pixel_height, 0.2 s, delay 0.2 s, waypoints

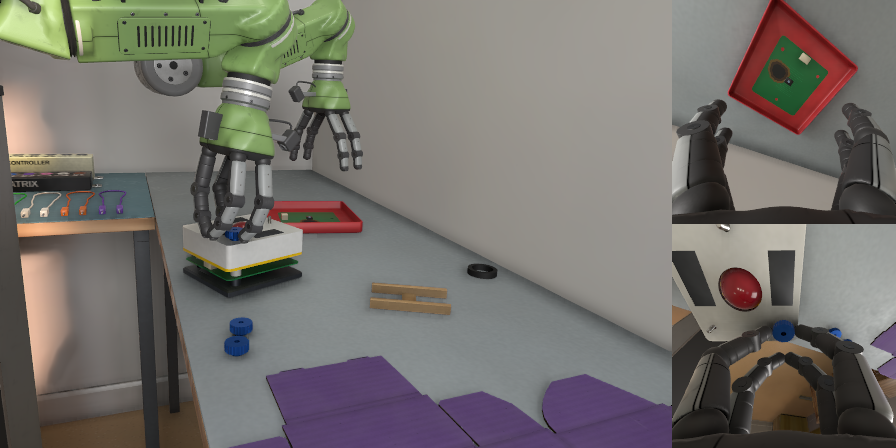R -132 178 627, -15 98 -15, 71 0 -70, 24, tips 19 -20 146, 18 20 147, -18 7 147, -18 -6 147. L -16 144 1032, 0 100 0, -70 0 72, 126, tips 18 73 147, 18 -73 147, -18 -73 147, -18 73 147. Base. Camera 270, 1 26 97, 100 -4 0

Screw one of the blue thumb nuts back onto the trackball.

R220224091500574500480t500510497i500483494m500486492r500516492 L323157127500500499500t500500500i500500500m500500500r500500500 B500501500
